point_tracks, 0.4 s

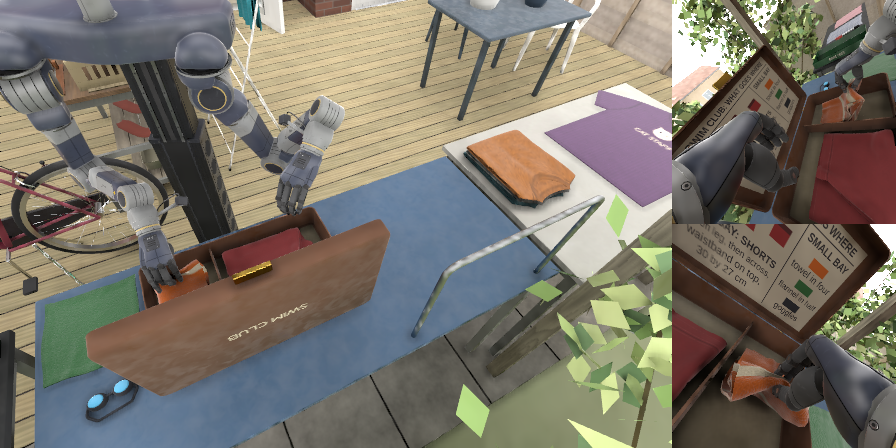R -430 145 970, 15 79 60, 39 51 -77, 7, tips 14 29 124, 22 51 126, 3 51 128, -13 47 122, -28 85 110. L -115 -55 917, -14 77 62, 44 -51 74, 42, tips 15 -18 124, 21 -75 125, 4 -76 125, -13 -76 122, -27 -78 109. Base. Camera 1806, 2 -61 -79
0: (156.1, 243.0, 0.898)
1: (175.6, 273.4, 0.980)
2: (176.2, 279.7, 0.959)
3: (0.014, 0.029, 0.124)
4: (0.022, 0.051, 0.126)
5: (0.003, 0.051, 0.128)
6: (-0.013, 0.047, 0.122)
7: (-0.028, 0.085, 0.110)
10: (293.1, 160.2, 0.843)
11: (296.3, 196.0, 0.940)
12: (283.2, 207.4, 0.894)
13: (0.015, -0.018, 0.124)
14: (0.021, -0.075, 0.125)
15: (0.004, -0.076, 0.125)
16: (-0.013, -0.076, 0.122)
17: (-0.027, -0.078, 0.109)
base: (0.000, 0.000, 0.000)

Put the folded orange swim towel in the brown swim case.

0: (158.9, 246.9, 0.925)
1: (177.3, 273.2, 1.014)
2: (178.1, 278.3, 1.000)
3: (0.020, 0.071, 0.103)
4: (0.017, 0.024, 0.111)
5: (0.005, 0.035, 0.118)
6: (-0.013, 0.046, 0.121)
10: (293.1, 160.1, 0.843)
11: (296.3, 195.9, 0.940)
12: (283.2, 207.3, 0.894)
